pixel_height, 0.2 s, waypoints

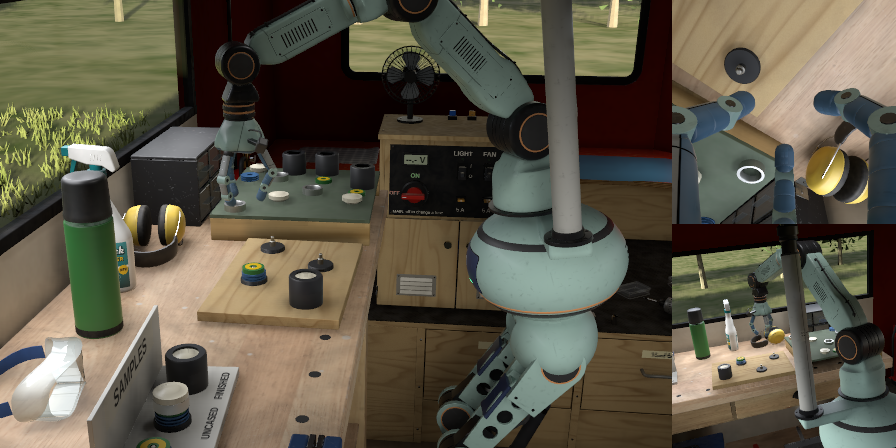R -181 465 1507, 0 100 0, -100 0 -4, 54, tips 0 -35 147, 31 18 146, -30 18 147. Base. Camera 609, 0 33 94, 100 0 0

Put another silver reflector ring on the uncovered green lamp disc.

R237186143501500500501t500500500i500500500m500500500 B500500500
